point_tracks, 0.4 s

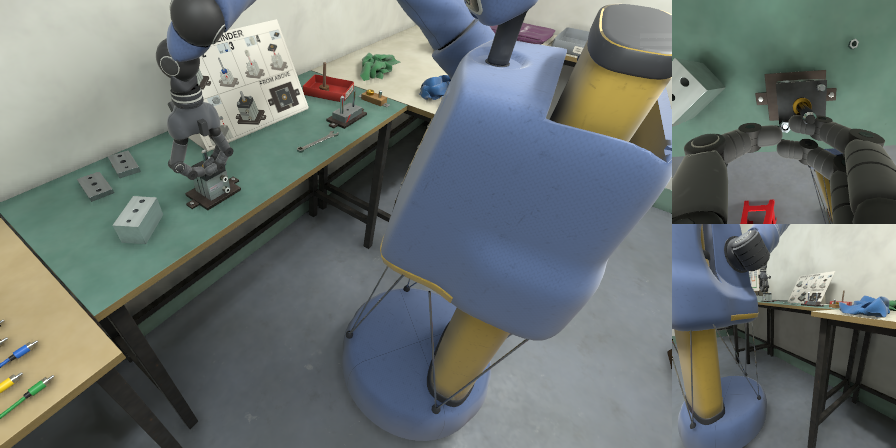R -312 -123 873, -5 72 69, 71 -46 53, 0, tips 0 -14 159, 15 15 161, -15 2 156. Base. Camera 1420, 4 -72 -69
0: (194.1, 126.5, 0.790)
1: (201.4, 173.3, 0.868)
2: (208.9, 170.1, 0.879)
3: (0.000, -0.014, 0.159)
4: (0.015, 0.015, 0.161)
5: (-0.015, 0.002, 0.156)
base: (0.000, 0.000, 0.000)

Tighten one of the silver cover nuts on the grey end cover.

0: (192.9, 127.3, 0.789)
1: (199.8, 173.2, 0.869)
2: (208.4, 171.9, 0.875)
3: (0.000, -0.001, 0.152)
4: (0.015, 0.000, 0.154)
5: (-0.015, 0.001, 0.156)
